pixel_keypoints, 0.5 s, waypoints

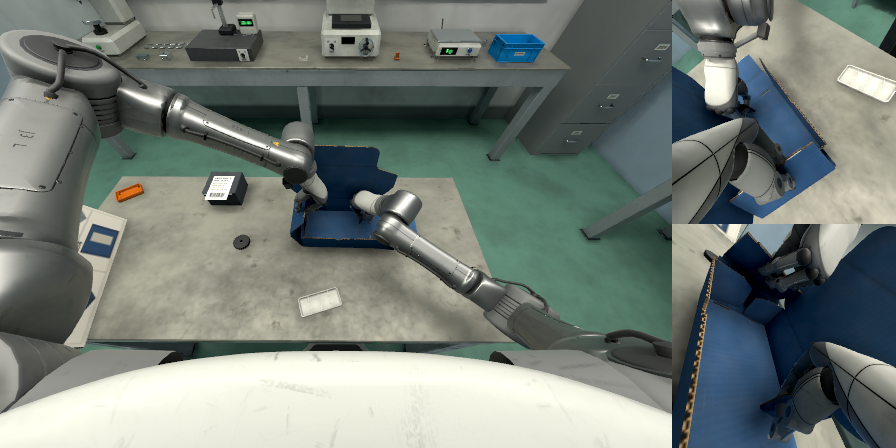R 85 -32 792, 2 32 95, -74 -63 23, 0, tips 17 33 121, 21 47 120, 7 48 67, -11 47 60. L -107 -42 697, -54 46 70, -84 -31 -44, 0, tips 17 -41 134, 25 -53 135, 7 -53 135, -11 -47 60. Base. Head 0 56. Camera 676, 0 -56 -83

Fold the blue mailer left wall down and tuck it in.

R526465502525489502521484502t502527488i505479481m500500501r500500500 L495448510468476497474480499t505457475i493523489m497521486r500500500 B500500500 E498500
